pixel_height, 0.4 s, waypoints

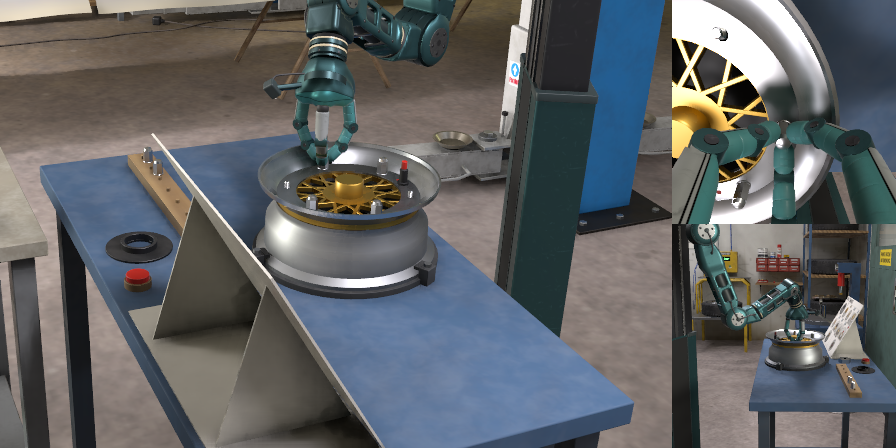R 10 682 1654, 0 100 1, 8 -1 100, 8, tips 0 -13 151, 10 6 151, -12 7 151. Base. Camera 813, 2 44 90, 100 -4 0

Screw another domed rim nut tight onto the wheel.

R322149138499514500502t500499500i501500500m499500500 B500500500
